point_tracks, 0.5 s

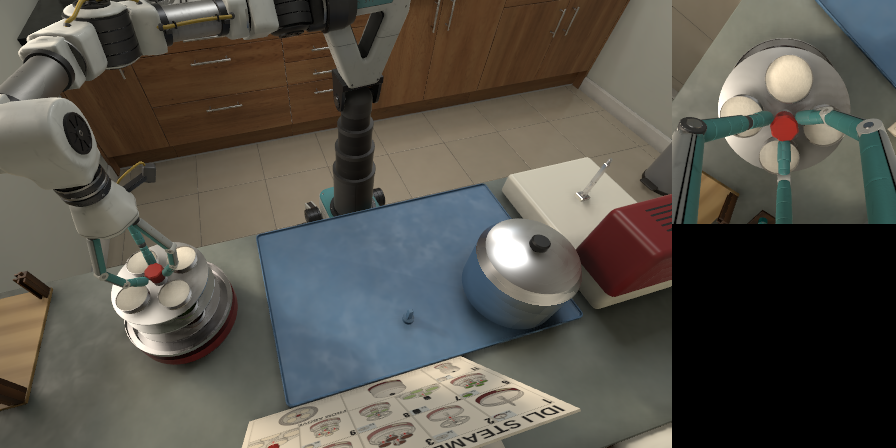R -321 81 632, 1 61 79, 46 70 -55, 28, tips 0 -20 200, 18 11 200, -18 11 199. Base. Camera 734, -1 -62 -79
0: (118.8, 228.1, 0.537)
1: (149.8, 259.0, 0.645)
2: (154.7, 280.1, 0.618)
3: (0.000, -0.020, 0.200)
4: (0.018, 0.011, 0.200)
5: (-0.018, 0.011, 0.199)
base: (0.000, 0.000, 0.000)

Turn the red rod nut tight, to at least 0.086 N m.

0: (118.5, 227.9, 0.536)
1: (134.9, 269.0, 0.632)
2: (168.8, 269.3, 0.630)
3: (0.000, -0.026, 0.199)
4: (0.023, 0.013, 0.200)
5: (-0.023, 0.014, 0.200)
